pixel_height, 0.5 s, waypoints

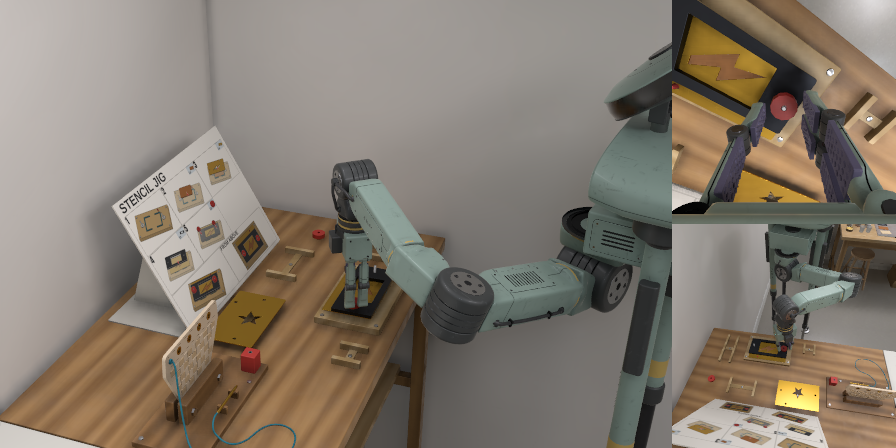R 41 982 1555, 0 100 0, 21 0 -98, 38. Base. Camera 1048, 0 47 88, 100 -1 0

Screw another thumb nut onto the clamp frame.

R342260082500441500516 B500500500
